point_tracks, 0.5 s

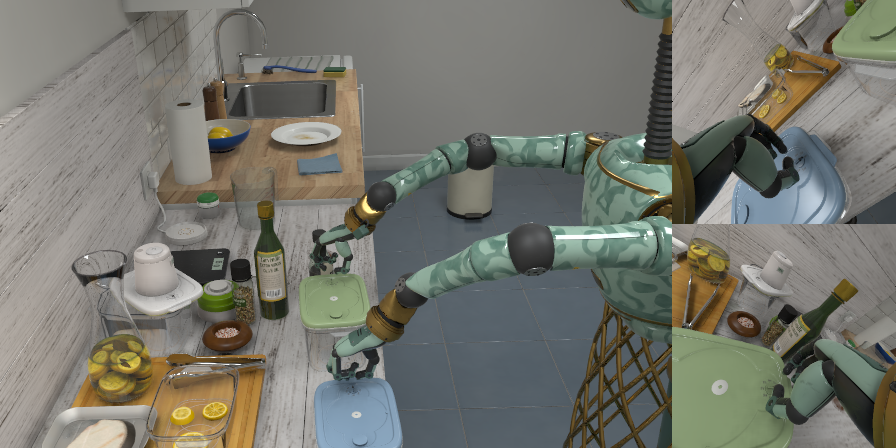R -10 100 1486, -4 95 31, -86 -19 47, 9, tips 14 24 90, 15 55 91, 5 36 62. L 29 264 1233, 4 90 43, 100 -7 5, 1, tips 15 -30 91, 15 -50 91, 5 -37 63. Camera 865, -4 -90 -43
0: (332.2, 215.6, 1.449)
1: (336.0, 273.8, 1.479)
2: (323.8, 270.7, 1.492)
3: (0.014, 0.024, 0.090)
4: (0.015, 0.055, 0.091)
5: (0.005, 0.036, 0.062)
10: (350.0, 319.5, 1.182)
11: (358.4, 379.5, 1.234)
12: (346.0, 380.5, 1.233)
13: (0.015, -0.030, 0.091)
14: (0.015, -0.050, 0.091)
15: (0.005, -0.037, 0.063)

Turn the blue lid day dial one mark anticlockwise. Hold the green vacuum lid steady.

0: (333.4, 227.6, 1.460)
1: (337.1, 285.1, 1.490)
2: (325.0, 282.0, 1.503)
3: (0.015, 0.024, 0.090)
4: (0.014, 0.055, 0.091)
10: (350.2, 332.9, 1.192)
11: (358.4, 391.6, 1.244)
12: (345.8, 392.6, 1.243)
